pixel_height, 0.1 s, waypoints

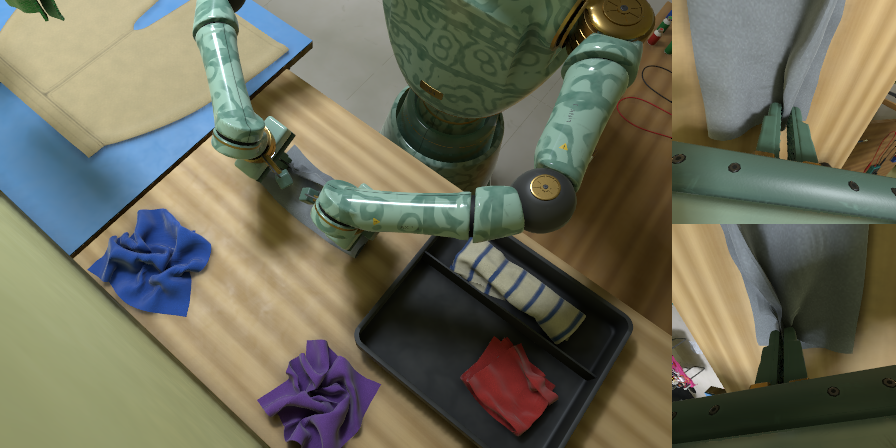R -93 908 546, 27 92 30, -59 40 -70, 3. L 72 911 411, 27 92 30, 59 -40 70, 9. Base. Camera 933, 1 91 41, 100 -1 0

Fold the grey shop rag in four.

R284160023497500503497 L367221021497500503496 B500500500
